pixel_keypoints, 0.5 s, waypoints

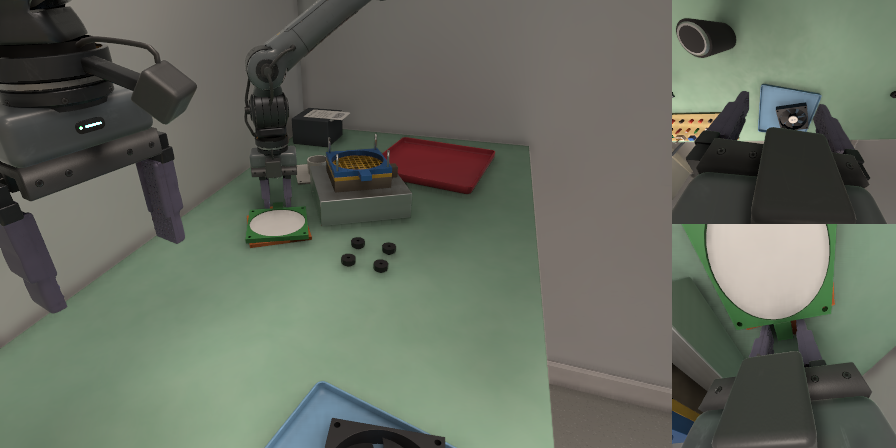R -130 -48 954, 2 87 49, -99 6 -8, 35. L -175 24 336, 2 87 50, 53 -43 73, 94. Base. Camera 453, -2 -87 -50

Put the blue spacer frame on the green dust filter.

R441350463458427478435437453 B500500500
